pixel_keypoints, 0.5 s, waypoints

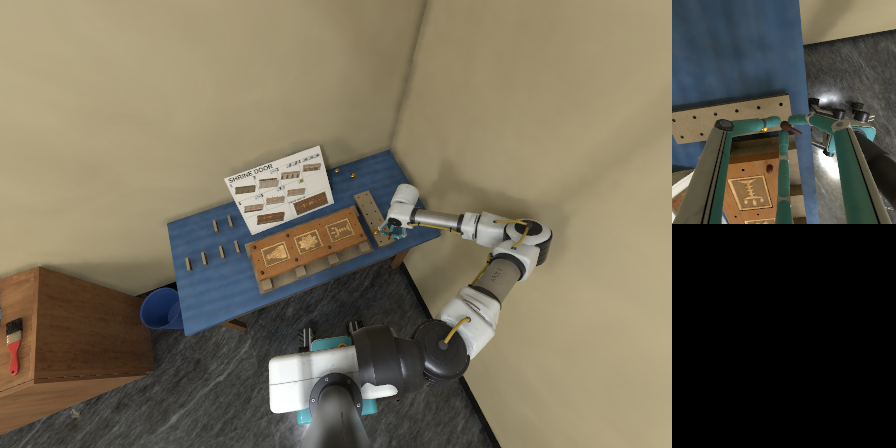R 234 38 1225, 0 43 90, -29 86 -41, 14, tips 0 -12 199, 12 7 199, -13 7 199. Base. Camera 1234, 0 -43 -90

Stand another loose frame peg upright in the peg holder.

R550495498546509496546517500t500500500i499500500m501500500 B500500500
